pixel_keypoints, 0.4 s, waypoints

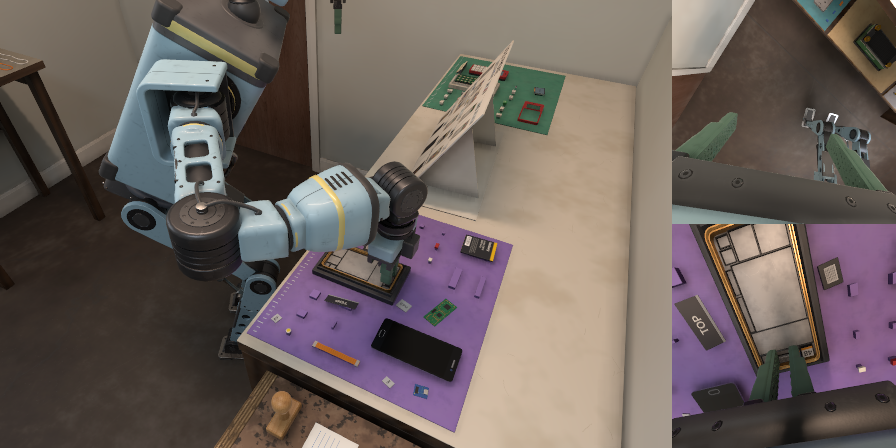R 103 96 865, 0 73 68, 50 -59 64, 14. L 5 -630 1393, 0 74 68, 1 68 -74, 110. Base. Camera 689, 0 -74 -68

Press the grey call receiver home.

R557505500549580502554565498 B500500500
